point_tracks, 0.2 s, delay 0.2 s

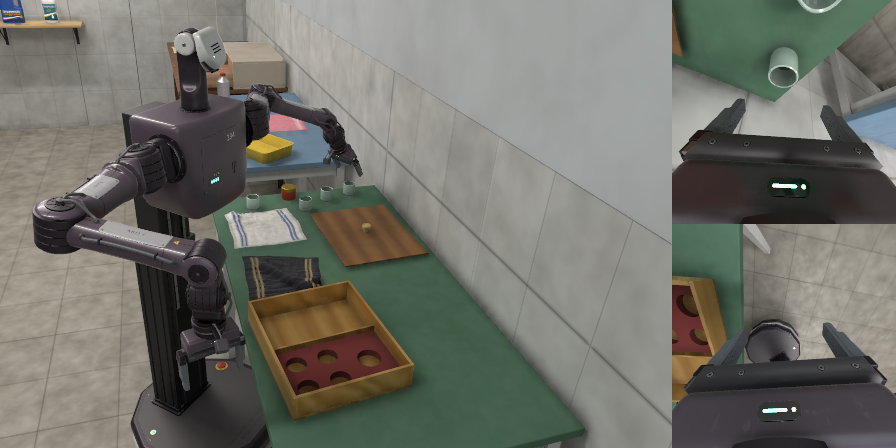R -263 321 1200, -5 88 48, -84 22 -49, 110. L 55 -230 2340, 32 57 75, -73 -35 58, 110. Base. Camera 1027, 5 -88 -48
0: (209.0, 328.5, 1.142)
1: (240.5, 362.1, 1.232)
2: (182.8, 383.4, 1.168)
10: (339.2, 148.7, 2.249)
11: (336.8, 163.5, 2.377)
12: (360.0, 172.7, 2.302)
base: (0.000, 0.000, 0.000)

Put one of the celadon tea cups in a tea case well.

0: (208.9, 328.6, 1.143)
1: (240.5, 362.2, 1.232)
2: (182.8, 383.5, 1.169)
10: (338.8, 152.3, 2.257)
11: (339.7, 168.1, 2.374)
12: (356.1, 174.7, 2.321)
